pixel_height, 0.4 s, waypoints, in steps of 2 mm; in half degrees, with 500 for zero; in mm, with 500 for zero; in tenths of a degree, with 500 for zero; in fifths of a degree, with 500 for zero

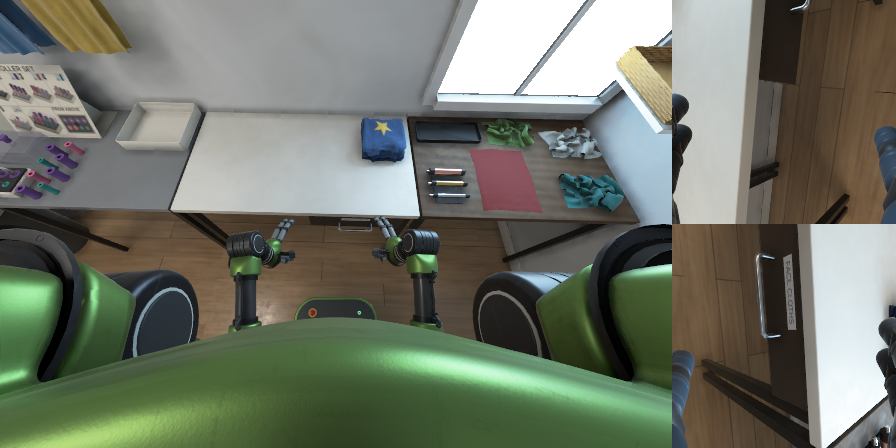R 156 773 288, -31 71 64, 0 -67 74, 126, tips 0 -75 146, 12 73 147, -12 74 147. L -170 774 280, 31 71 63, 0 67 -75, 126, tips 0 75 145, 12 -74 146, -12 -74 146. Base. Head 0 66. Camera 1640, 0 91 41, 100 0 0

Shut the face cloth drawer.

done
